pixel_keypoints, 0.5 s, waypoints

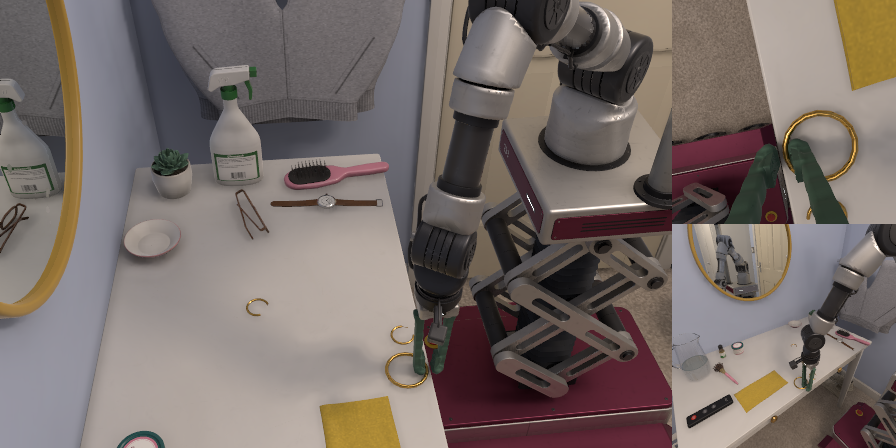R 150 226 1155, 0 75 66, -100 7 -7, 10. Camera 951, -1 -75 -66

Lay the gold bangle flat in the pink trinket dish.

R626631504618705503601705501
